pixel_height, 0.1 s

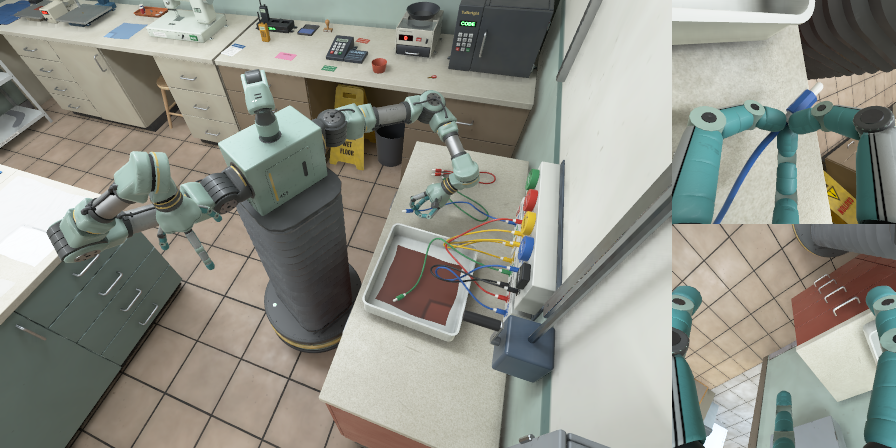R -398 691 495, 0 100 0, 100 0 8, 142, tips 0 -82 147, 71 41 147, -71 41 147. L 215 1064 859, -67 74 -3, -74 -67 -1, 4, tips 0 13 130, 9 -2 133, -8 -1 133. Base. Camera 1132, -6 79 61, 100 8 0

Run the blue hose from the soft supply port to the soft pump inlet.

R197241441 L415209088490520491496t500500500i492502495m508501496 B500500500
